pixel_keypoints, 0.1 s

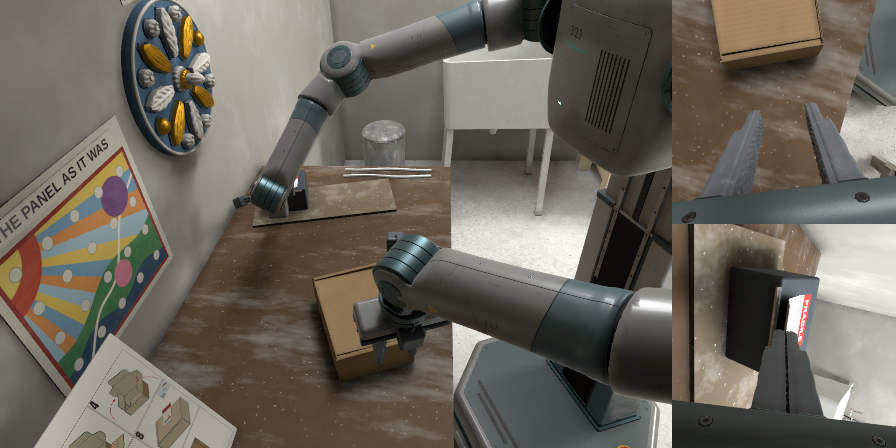R -149 -99 1323, 0 -13 99, -11 -99 -13, 0. L 95 204 764, 3 57 82, 97 -21 11, 43. Base. Camera 820, -10 -79 -61

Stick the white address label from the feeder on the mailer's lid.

R438436482445441483444431484 L564642500 B500500500
